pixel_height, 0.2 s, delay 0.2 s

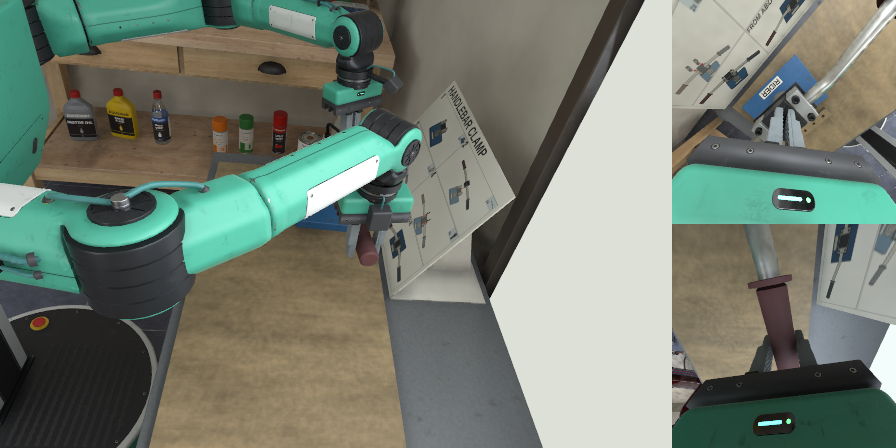R 116 551 582, -1 100 -1, 98 1 19, 32. L 92 509 848, 7 100 -7, -80 2 -60, 5. Base. Camera 699, 8 65 75, 99 -13 0

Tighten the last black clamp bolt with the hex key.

R363247147500500499469 L345140189499506500495 B500500500
